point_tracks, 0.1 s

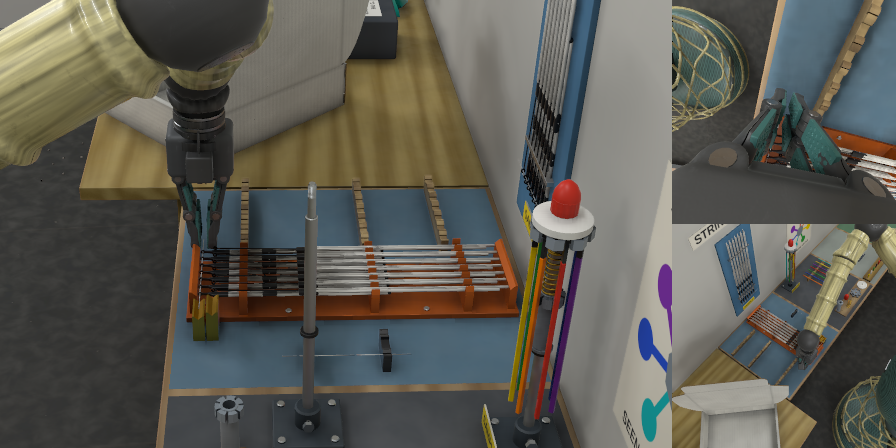R -171 5 1415, -3 85 53, 100 -1 7, 8. Camera 820, 3 -84 -54
0: (199.5, 144.8, 1.351)
1: (192.5, 226.7, 1.414)
2: (213.9, 226.4, 1.416)

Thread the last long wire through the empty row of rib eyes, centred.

0: (198.9, 138.3, 1.347)
1: (189.0, 220.8, 1.409)
2: (216.2, 220.5, 1.412)
